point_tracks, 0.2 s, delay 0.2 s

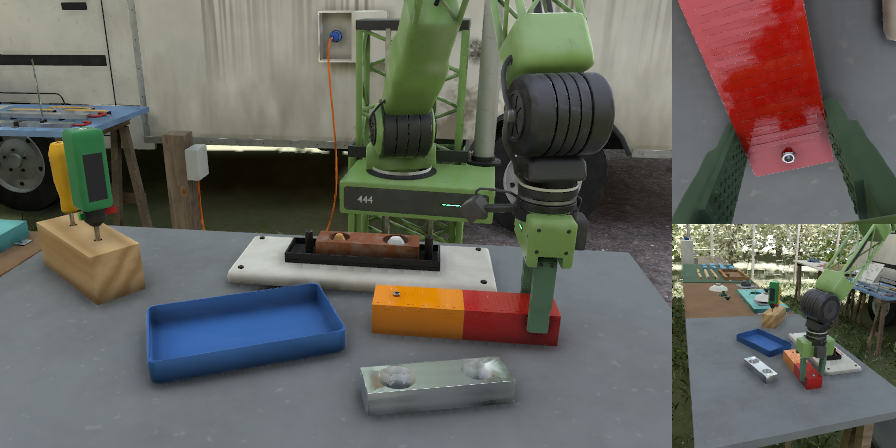R 238 110 716, 1 94 35, 15 -35 92, 53. Base. Camera 383, -1 -94 -35
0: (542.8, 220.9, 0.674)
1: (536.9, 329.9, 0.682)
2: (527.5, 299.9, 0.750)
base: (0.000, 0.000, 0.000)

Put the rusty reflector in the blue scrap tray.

0: (543.8, 221.1, 0.674)
1: (539.3, 334.9, 0.672)
2: (527.0, 296.1, 0.760)
